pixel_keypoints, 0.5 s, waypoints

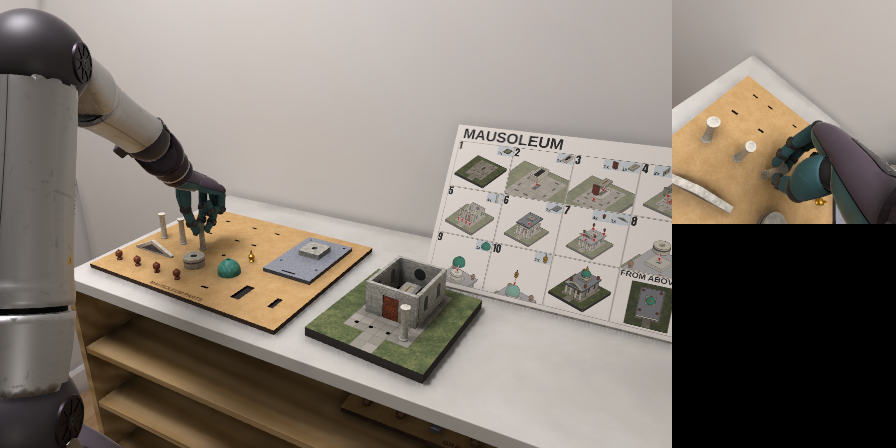R -271 5 1056, 0 92 40, 51 -34 79, 5, tips 15 35 125, 24 55 126, 6 56 126, -10 40 66, -21 39 60. Base. Camera 486, 0 -92 -40

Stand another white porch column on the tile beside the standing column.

R358416499361504502368499497t501516495i498492497m500493497r500500497l501500497 B500500500
